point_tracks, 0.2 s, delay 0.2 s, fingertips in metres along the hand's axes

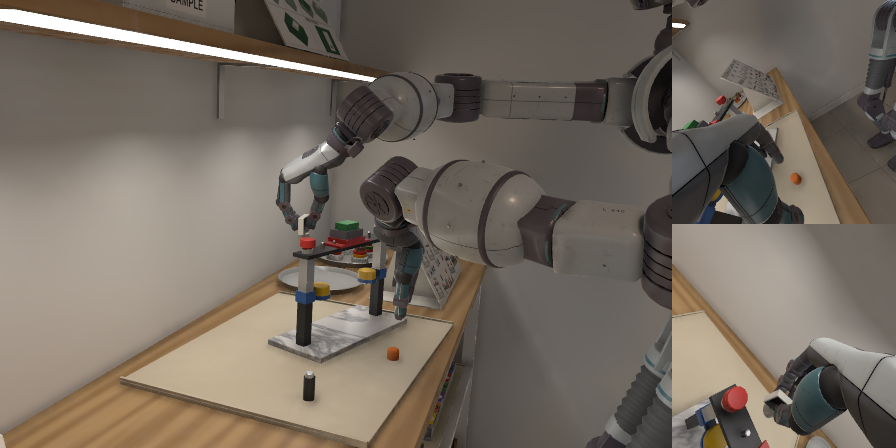R -65 -9 1303, -1 91 42, -98 -9 17, 8, tips 21 45 154, 34 74 154, 9 73 155. L 125 142 1177, -6 98 19, -23 18 -96, 46, tips 22 -13 153, 22 -103 155, 9 -54 92. Base. Camera 1327, 5 -98 -19
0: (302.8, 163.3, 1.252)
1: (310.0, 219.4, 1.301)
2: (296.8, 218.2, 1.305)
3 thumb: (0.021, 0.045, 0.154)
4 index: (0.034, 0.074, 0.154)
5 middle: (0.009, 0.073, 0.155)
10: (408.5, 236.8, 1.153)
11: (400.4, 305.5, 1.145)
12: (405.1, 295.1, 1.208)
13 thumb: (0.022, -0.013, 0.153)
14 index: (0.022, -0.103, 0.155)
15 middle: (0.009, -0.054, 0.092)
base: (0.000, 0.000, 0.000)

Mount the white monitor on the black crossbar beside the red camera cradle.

0: (311.1, 152.9, 1.232)
1: (320.1, 210.4, 1.278)
2: (311.3, 209.1, 1.287)
3 thumb: (0.021, 0.055, 0.151)
4 index: (0.033, 0.069, 0.153)
5 middle: (0.009, 0.069, 0.153)
10: (408.8, 236.8, 1.154)
11: (400.7, 305.4, 1.146)
12: (405.4, 295.1, 1.208)
13 thumb: (0.022, -0.012, 0.153)
14 index: (0.022, -0.104, 0.155)
